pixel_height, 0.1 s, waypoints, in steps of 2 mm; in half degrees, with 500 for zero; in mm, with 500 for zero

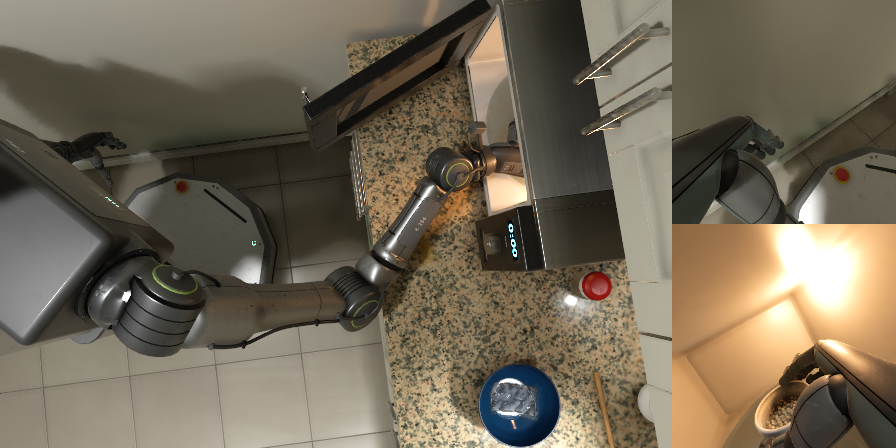R 440 1080 298, 58 36 73, 82 -20 -54, 76, tips 18 8 148, 25 95 149, 5 109 149, -15 104 145, -33 100 130. L -674 1609 316, 29 87 -39, -6 -39 -92, 114, tips 18 13 147, 25 -124 148, 5 -125 149, -15 -125 145, -33 -123 122. Camera 2098, 0 100 8, 100 0 0

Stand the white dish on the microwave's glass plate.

R557119506500502500485t500511500i500500500m501492500r500498500 L114163245500500500500
